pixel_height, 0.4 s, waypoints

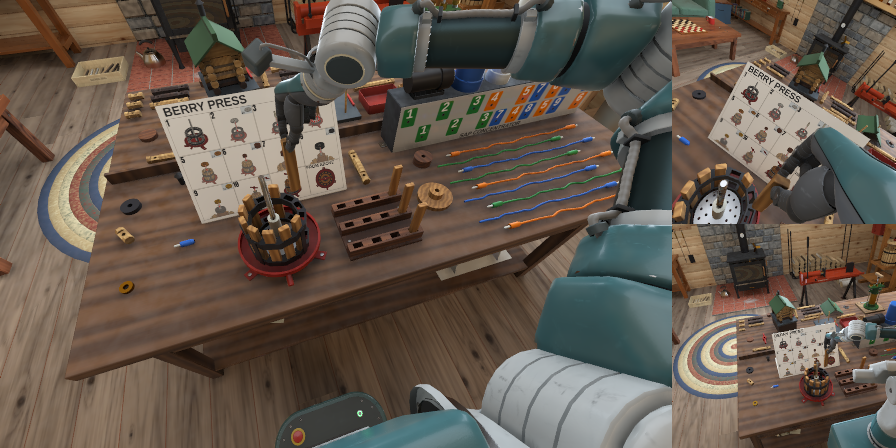R -88 328 417, -21 97 -12, -46 0 89, 1, tips 15 36 124, 16 58 125, 6 45 63, -10 42 57, -22 41 51. Base. Camera 631, 0 82 58, 100 0 0

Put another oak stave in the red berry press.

R245138301500493500499t501508498i501492497r500500500l500500500 B500500500
